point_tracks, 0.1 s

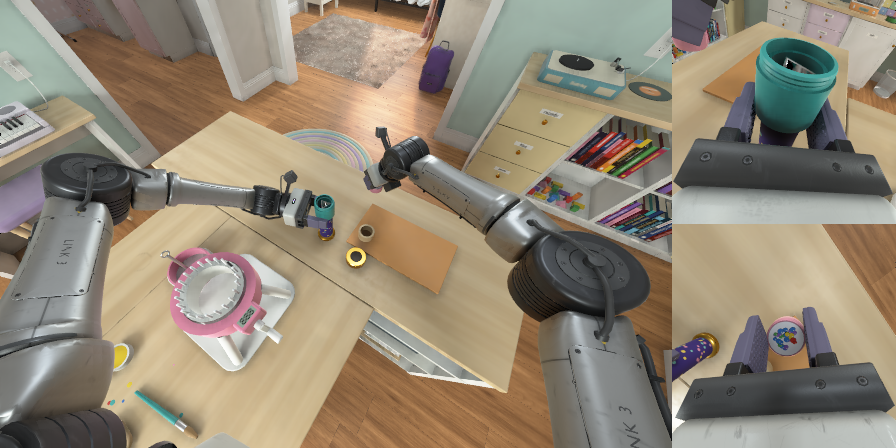R 115 -128 660, -21 8 97, 90 -37 23, 38. L -28 -27 614, 97 22 -8, -23 83 -51, 51. Camera 620, 0 -52 -85
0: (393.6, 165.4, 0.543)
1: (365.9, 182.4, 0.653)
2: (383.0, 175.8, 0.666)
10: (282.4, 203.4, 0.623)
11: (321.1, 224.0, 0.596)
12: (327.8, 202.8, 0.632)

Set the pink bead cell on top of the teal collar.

0: (384.5, 159.0, 0.498)
1: (355.1, 180.9, 0.604)
2: (370.9, 172.3, 0.621)
10: (282.4, 203.4, 0.623)
11: (321.7, 222.2, 0.599)
12: (327.4, 204.4, 0.629)
